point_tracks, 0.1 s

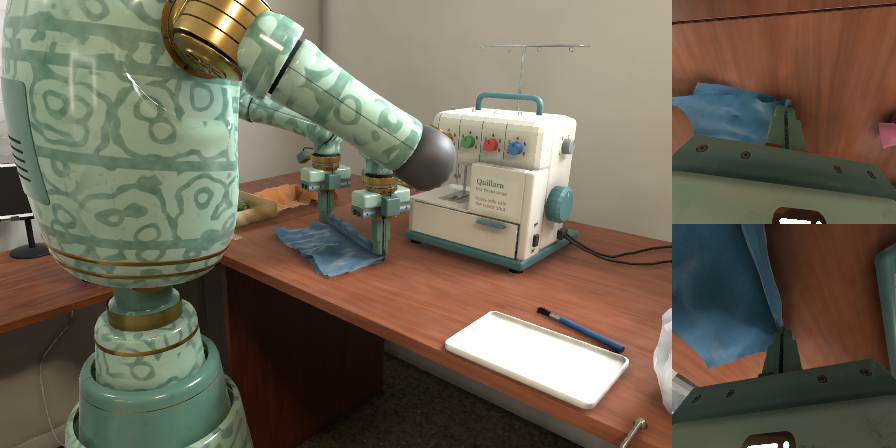R 90 48 1119, 1 95 30, 88 -15 45, 2. L -25 -17 1320, -1 95 30, 88 -14 46, 2. Base. Camera 416, 0 -95 -31
0: (380.1, 189.0, 1.083)
1: (374.8, 247.3, 1.114)
2: (383.9, 245.4, 1.124)
10: (324.8, 166.7, 1.284)
11: (328.4, 215.3, 1.325)
12: (320.4, 216.5, 1.315)
base: (0.000, 0.000, 0.000)

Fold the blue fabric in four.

0: (384.5, 191.1, 1.090)
1: (378.9, 249.0, 1.120)
2: (388.8, 246.9, 1.131)
10: (328.7, 168.5, 1.291)
11: (332.8, 216.6, 1.334)
12: (324.1, 218.0, 1.322)
